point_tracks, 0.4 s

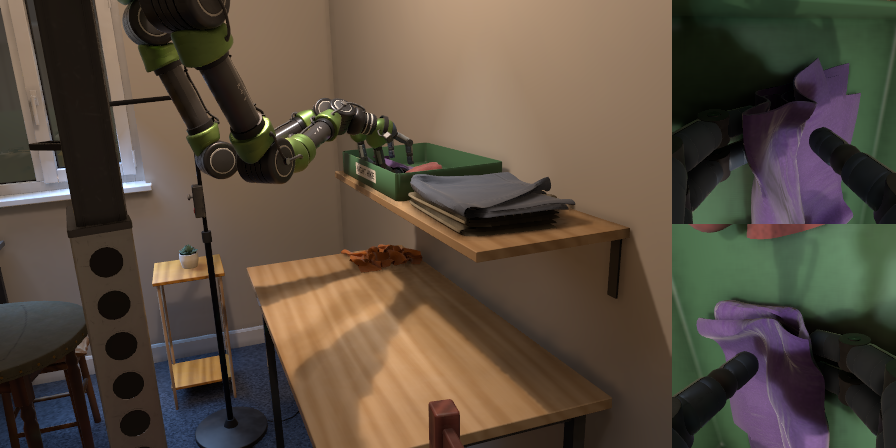R 188 -166 1584, 57 74 36, -78 63 -6, 32, tips 0 -25 146, 12 24 147, -12 24 147. L 147 -201 1722, 57 74 36, 80 -59 -5, 32, tips 0 25 146, 12 -24 147, -12 -24 147. Base. Camera 670, -6 -96 -27
0: (378.4, 130.5, 1.541)
1: (408.4, 158.7, 1.586)
2: (394.2, 170.2, 1.582)
3: (0.000, -0.025, 0.146)
4: (0.012, 0.024, 0.147)
5: (-0.012, 0.024, 0.147)
10: (361.4, 126.2, 1.679)
11: (389.8, 152.5, 1.721)
12: (376.2, 162.6, 1.723)
13: (0.000, 0.025, 0.146)
14: (0.012, -0.024, 0.147)
15: (-0.012, -0.024, 0.147)
base: (0.000, 0.000, 0.000)

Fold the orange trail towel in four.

0: (377.0, 127.5, 1.538)
1: (406.5, 156.7, 1.583)
2: (391.0, 168.3, 1.579)
3: (0.000, -0.027, 0.146)
4: (0.012, 0.026, 0.147)
5: (-0.012, 0.025, 0.146)
10: (360.3, 123.5, 1.676)
11: (388.3, 150.7, 1.718)
12: (373.3, 161.0, 1.720)
13: (0.000, 0.027, 0.146)
14: (0.012, -0.026, 0.147)
15: (-0.012, -0.026, 0.147)
